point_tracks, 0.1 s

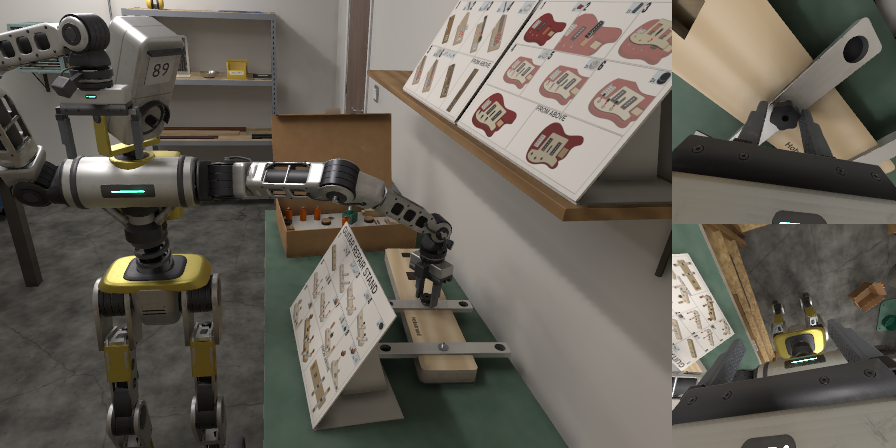R -435 -136 898, -4 91 42, -99 2 -13, 110. L 245 199 1284, -4 90 42, 59 36 -72, 43. Base. Camera 783, 4 -91 -42
0: (93.3, 85.6, 0.847)
1: (140.7, 150.8, 0.906)
2: (68.0, 151.0, 0.889)
10: (431.1, 257.7, 1.234)
11: (434.1, 302.2, 1.262)
12: (417.3, 291.2, 1.307)
base: (0.000, 0.000, 0.000)

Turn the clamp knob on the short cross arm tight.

0: (93.2, 85.5, 0.847)
1: (140.6, 150.8, 0.906)
2: (68.0, 151.0, 0.889)
10: (431.4, 257.8, 1.233)
11: (434.8, 302.5, 1.260)
12: (417.3, 291.0, 1.307)
